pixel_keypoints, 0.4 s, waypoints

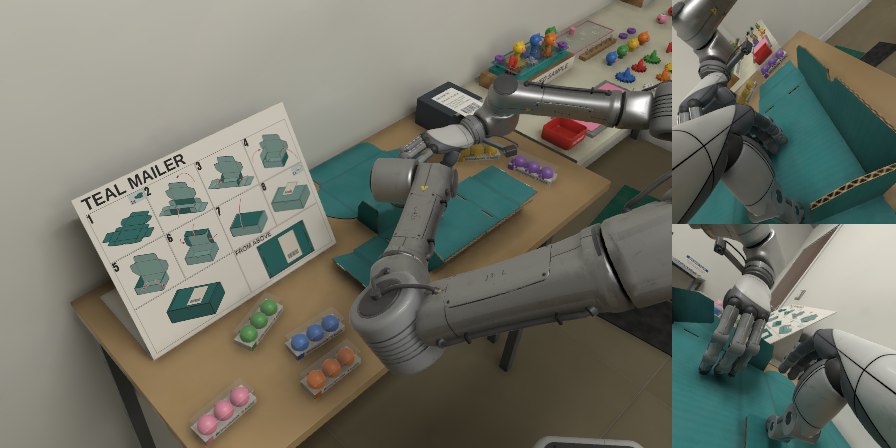R 173 -92 1382, -53 76 37, -73 -19 -65, 58, tips 13 15 133, 25 90 136, 6 90 136, -11 91 131. L 168 14 1308, -8 67 74, -65 53 -54, 75, tips 11 -5 134, 25 -99 135, 6 -94 135, -11 -96 131. Base. Camera 916, 0 -73 -68

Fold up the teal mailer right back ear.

R616358498594433499569418496t499496501i500500500m500500500r500500500 L590456508568534510591503504t501489500i500508501m500501500r500500500 B500500500
